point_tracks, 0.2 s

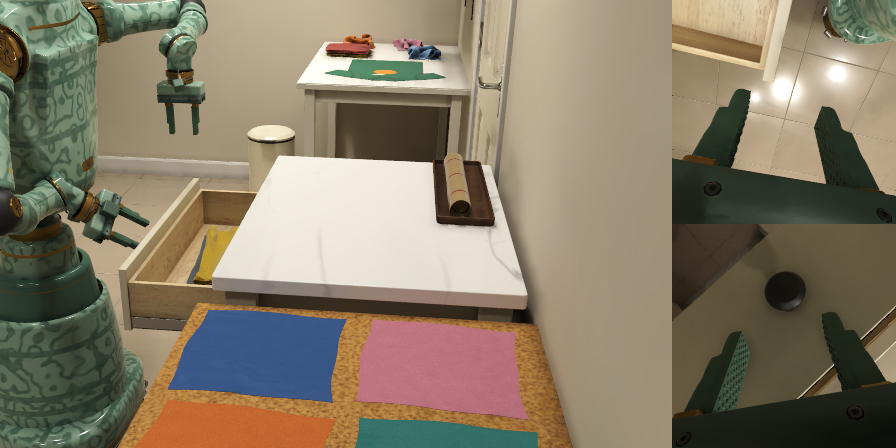R -455 23 1771, 75 43 50, 9 -82 57, 56. L -389 -242 1954, -1 92 39, -100 -4 8, 50. Base. Camera 1461, 2 -92 -38
0: (91.7, 210.2, 1.712)
1: (134.9, 246.6, 1.750)
2: (142.7, 219.6, 1.793)
10: (179.6, 81.7, 1.908)
11: (169.6, 127.9, 1.957)
12: (196.4, 128.7, 1.952)
base: (0.000, 0.000, 0.000)

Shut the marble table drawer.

0: (93.5, 213.4, 1.732)
1: (136.6, 249.5, 1.765)
2: (144.6, 222.6, 1.811)
10: (179.6, 81.8, 1.908)
11: (169.7, 128.0, 1.957)
12: (196.5, 128.8, 1.952)
